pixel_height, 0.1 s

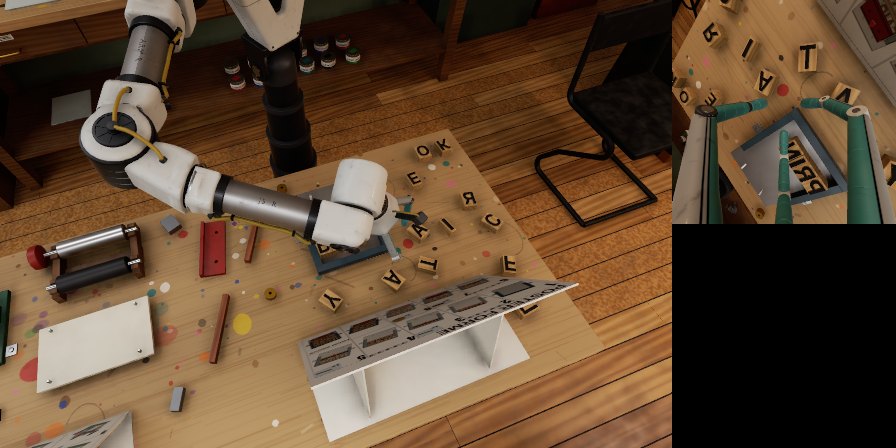R 104 777 474, 28 92 26, -70 38 -61, 59, tips 0 -36 200, 31 18 199, -31 18 199. Base. Camera 839, -2 84 54, 100 3 0

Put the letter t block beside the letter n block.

R416243061501461499501t500500500i500500500m500500500 B500500500
